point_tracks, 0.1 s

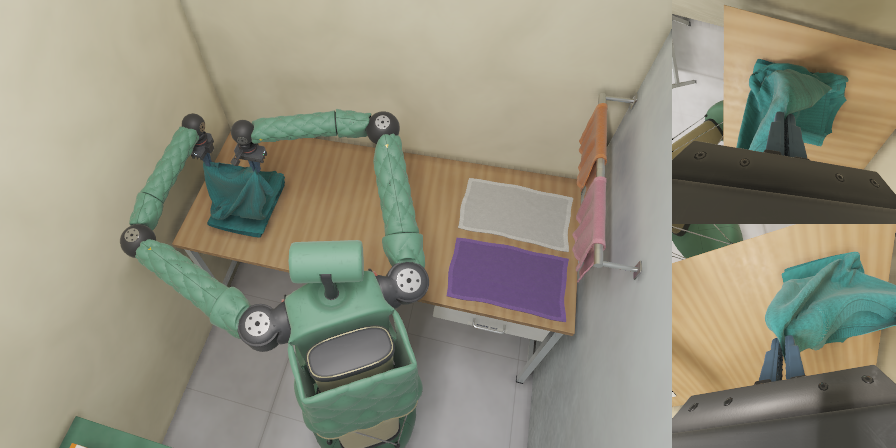R -314 -220 1968, 9 53 84, -95 -19 23, 6. L -534 -257 2084, 7 60 80, 29 -78 56, 3. Base. Camera 2698, -10 -53 -84
0: (248.1, 147.4, 1.867)
1: (258.5, 168.0, 1.965)
2: (252.4, 166.9, 1.971)
10: (199.1, 140.6, 1.988)
11: (208.5, 159.6, 2.090)
12: (206.2, 163.5, 2.078)
base: (0.000, 0.000, 0.000)

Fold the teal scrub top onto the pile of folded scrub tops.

0: (248.7, 143.7, 1.843)
1: (259.0, 164.4, 1.942)
2: (252.7, 163.3, 1.948)
10: (193.6, 136.9, 1.942)
11: (204.3, 154.8, 2.048)
12: (202.3, 158.6, 2.038)
